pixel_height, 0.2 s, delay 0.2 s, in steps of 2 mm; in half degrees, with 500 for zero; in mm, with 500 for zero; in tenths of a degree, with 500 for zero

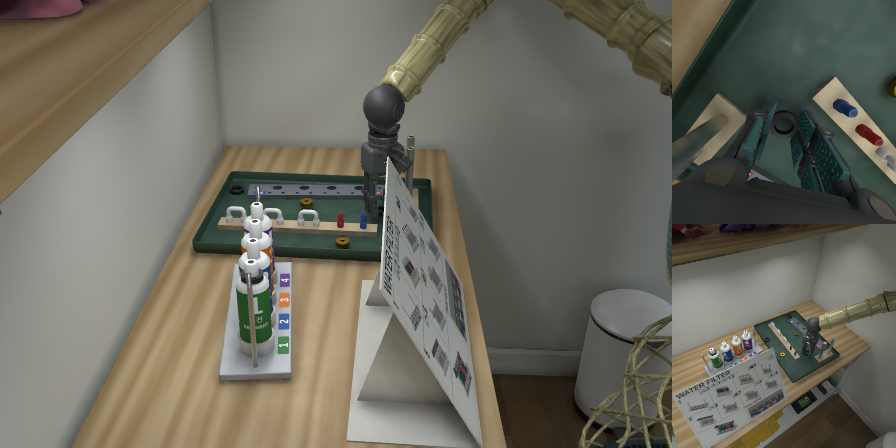R 97 719 1405, 0 100 0, -93 0 -36, 31. Base. Camera 1557, 0 48 88, 100 0 0

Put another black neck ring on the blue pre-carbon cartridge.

R369189450500495500470 B500500500
